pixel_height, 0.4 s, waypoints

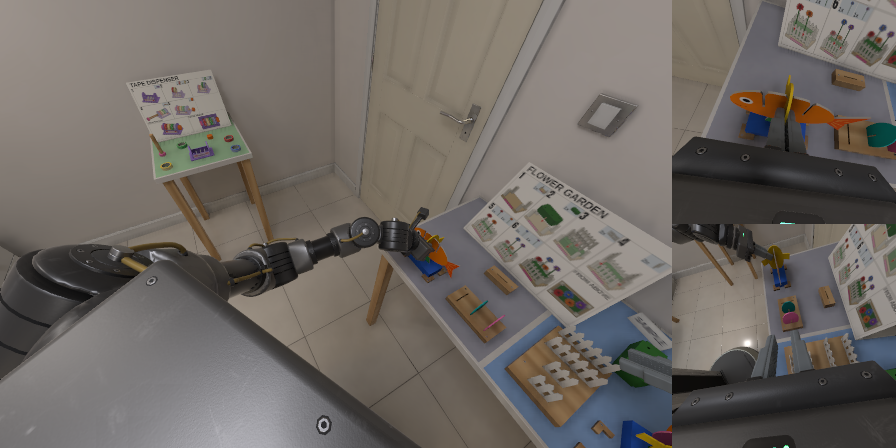R 505 469 102, -36 66 66, 88 0 47, 20. L 283 628 467, 66 65 36, 48 0 -88, 2. Camera 742, 0 75 66, 100 0 0

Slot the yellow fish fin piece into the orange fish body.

R634361273 L425244112500501500498
